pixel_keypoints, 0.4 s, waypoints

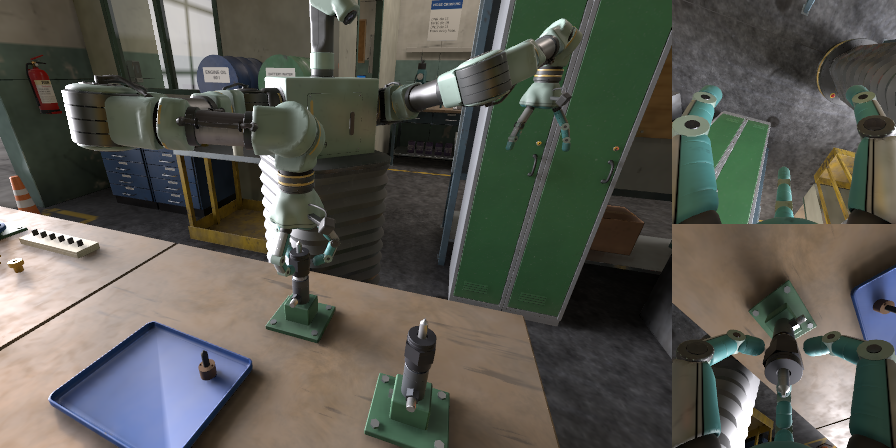R -67 76 592, -2 90 43, -99 3 -10, 46, tips 0 -31 132, 27 16 132, -26 15 132. L 524 -220 863, -1 90 43, -88 19 -44, 142, tips 0 82 147, 71 -41 147, -71 -41 147. Base. Camera 450, 1 -90 -43

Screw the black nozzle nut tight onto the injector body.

R461470498472545543454574451t500500499i500500500m501500500 L704306500672381500709374500 B500500500
